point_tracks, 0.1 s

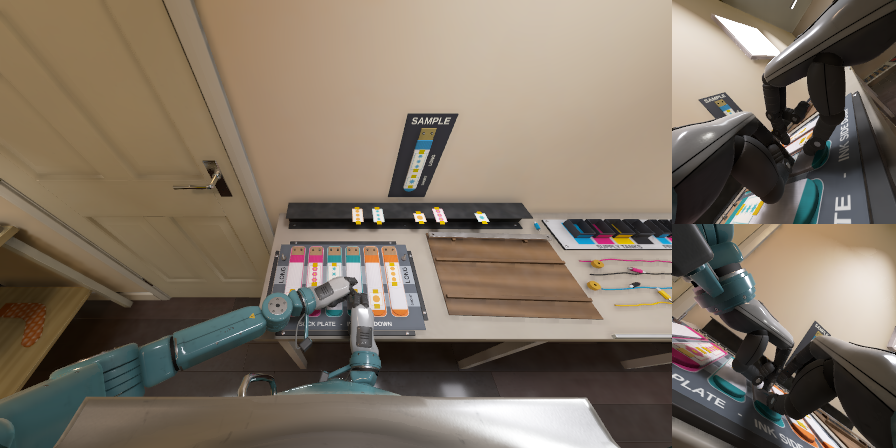R 54 208 598, 0 -18 98, 12 -98 -17, 10, tips 15 27 124, 16 61 126, 6 43 74. L 47 194 634, 52 29 80, -70 69 20, 0, tips 21 -44 80, 17 -49 125, 6 -44 75. Base. Head 0 50. Camera 628, 0 -64 -77
0: (360.2, 329.9, 0.479)
1: (354.4, 306.1, 0.600)
2: (356.0, 295.7, 0.595)
3: (0.015, 0.027, 0.124)
4: (0.016, 0.061, 0.126)
5: (0.006, 0.043, 0.074)
10: (328.4, 289.5, 0.537)
11: (349.0, 293.9, 0.636)
12: (354.0, 289.5, 0.632)
13: (0.021, -0.044, 0.080)
14: (0.017, -0.049, 0.125)
15: (0.006, -0.044, 0.075)
base: (0.000, 0.000, 0.000)
head: (0.001, 0.872)

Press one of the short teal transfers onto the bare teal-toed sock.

0: (360.4, 331.2, 0.477)
1: (354.5, 306.9, 0.597)
2: (356.0, 296.8, 0.592)
3: (0.016, 0.029, 0.125)
4: (0.016, 0.062, 0.126)
5: (0.006, 0.043, 0.075)
10: (328.6, 290.5, 0.543)
11: (348.4, 294.9, 0.642)
12: (353.4, 290.6, 0.638)
13: (0.021, -0.045, 0.080)
14: (0.016, -0.049, 0.125)
head: (0.000, 0.871)
